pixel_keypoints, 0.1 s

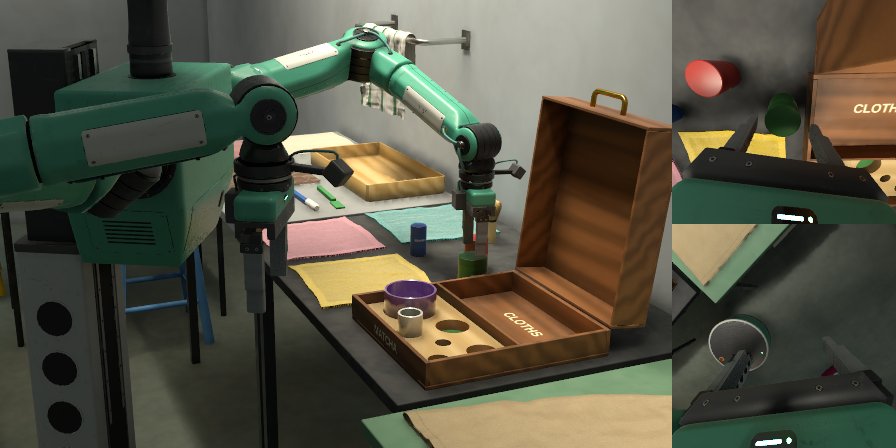R -81 70 1166, 1 95 30, -16 30 -94, 110. L 277 41 1966, 1 96 29, 16 29 -94, 75. Base. Camera 732, -1 -95 -30

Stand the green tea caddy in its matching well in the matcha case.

R428442500443559500419617500 L637449502642546503629526500 B500500500
